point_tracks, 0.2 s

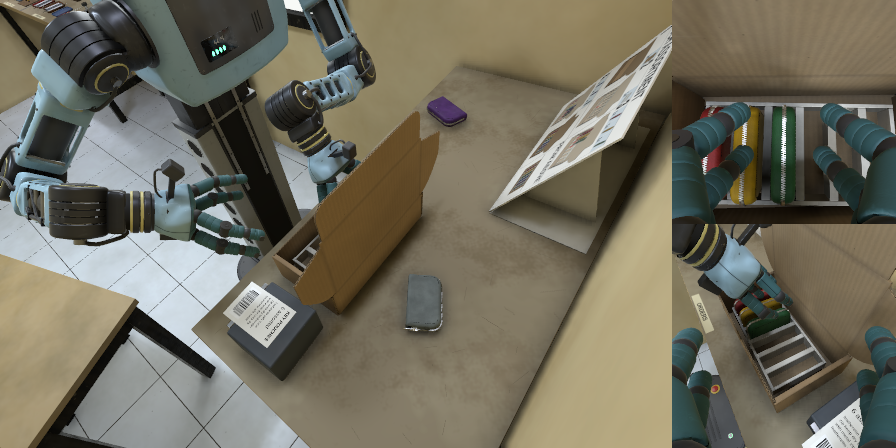R -147 -17 600, 88 0 48, 34 70 -62, 112, tips 19 -66 131, 19 66 131, -19 67 131, -19 -66 131. L 43 -37 721, 55 76 35, -65 65 -39, 49, tips 19 34 132, 19 -32 132, -19 -32 131, -19 31 131. Base. Camera 659, -16 -61 -78
0: (162.3, 211.4, 0.542)
1: (236.8, 186.3, 0.641)
2: (252.5, 242.6, 0.559)
3: (0.019, -0.066, 0.131)
4: (0.019, 0.066, 0.131)
5: (-0.019, 0.067, 0.131)
6: (-0.019, -0.066, 0.131)
10: (322.3, 153.1, 0.679)
11: (345.9, 215.5, 0.707)
12: (368.3, 193.0, 0.734)
13: (0.019, 0.034, 0.132)
14: (0.019, -0.032, 0.132)
15: (-0.019, -0.032, 0.131)
16: (-0.019, 0.031, 0.131)
base: (0.000, 0.000, 0.000)

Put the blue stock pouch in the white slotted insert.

0: (162.4, 211.3, 0.542)
1: (236.9, 186.3, 0.641)
2: (252.6, 242.6, 0.559)
5: (-0.019, 0.067, 0.130)
6: (-0.019, -0.067, 0.131)
10: (325.9, 137.5, 0.672)
11: (341.4, 211.0, 0.687)
12: (381.2, 168.7, 0.740)
13: (0.019, 0.063, 0.132)
14: (0.019, -0.064, 0.131)
15: (-0.019, -0.065, 0.131)
16: (-0.019, 0.064, 0.131)
